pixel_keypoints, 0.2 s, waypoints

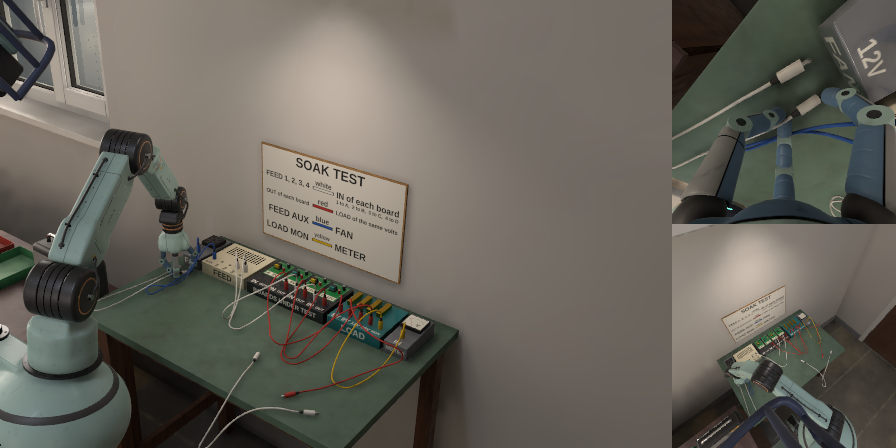R -484 150 2147, -4 89 45, 97 15 -21, 30, tips 0 -7 146, 47 28 146, -6 4 146. Base. Camera 1131, 3 -89 -45

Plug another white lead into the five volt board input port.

R338522496334570499347574500t500501500i499500500m501499499
